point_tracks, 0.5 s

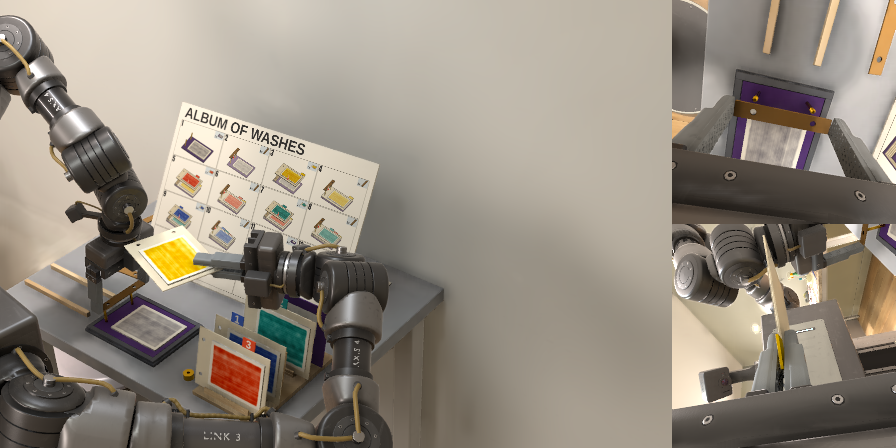R -199 59 1613, -98 -10 19, 2 84 54, 4. L -361 111 1812, -12 77 63, 60 -45 66, 96. Camera 1136, -2 -84 -54
0: (279.8, 271.1, 1.590)
1: (201.3, 255.8, 1.607)
2: (202.7, 268.9, 1.619)
10: (119.0, 234.4, 1.737)
11: (144.3, 272.8, 1.850)
12: (93.7, 306.2, 1.774)

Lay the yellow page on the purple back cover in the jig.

0: (279.7, 271.1, 1.590)
1: (201.4, 256.8, 1.608)
2: (202.6, 267.9, 1.619)
10: (114.6, 235.1, 1.744)
11: (139.5, 273.6, 1.856)
12: (90.0, 306.3, 1.781)
